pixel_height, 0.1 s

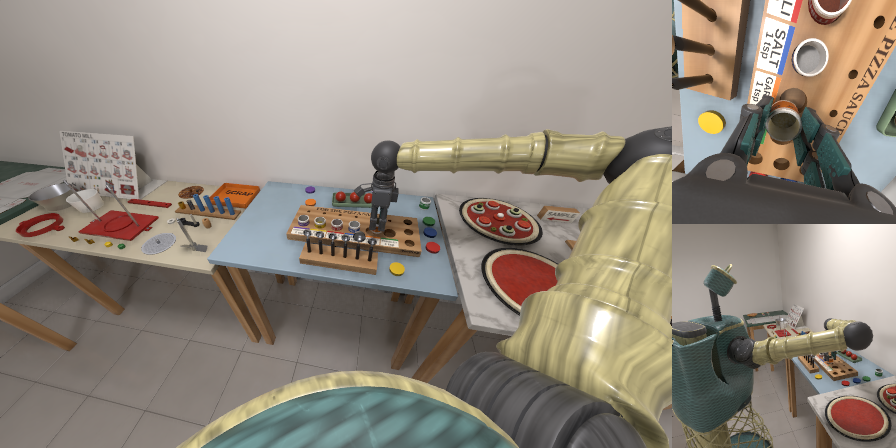R 142 500 584, 1 100 0, 19 0 98, 39. Base. Head -24 41. Camera 590, 0 66 75, 100 0 0

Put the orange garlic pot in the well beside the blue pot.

R372219083501500501496 E500500
